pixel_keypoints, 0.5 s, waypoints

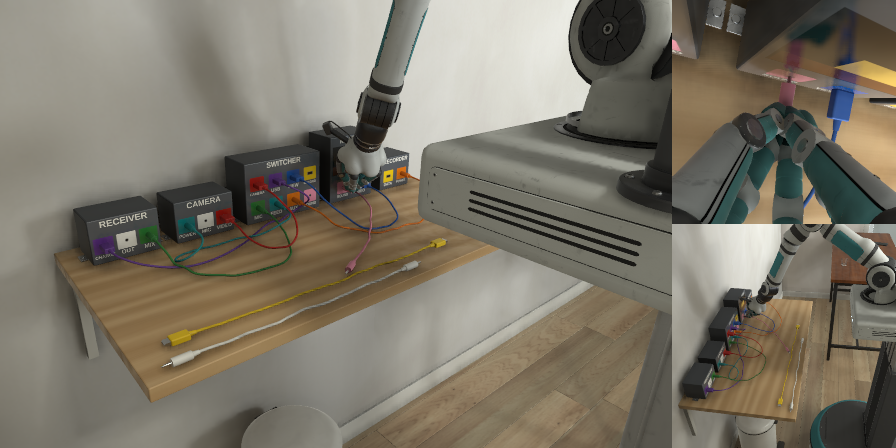R 40 -91 1189, -17 53 83, 99 10 13, 3, tips 0 -8 150, 5 -1 150, 10 7 152, 1 8 150, -5 0 150. Base. Camera 1336, 1 -93 -38

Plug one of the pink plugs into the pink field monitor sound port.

R525390505493435500535443509t500546457i445517433m459450430r530449434l556515433 B500500500
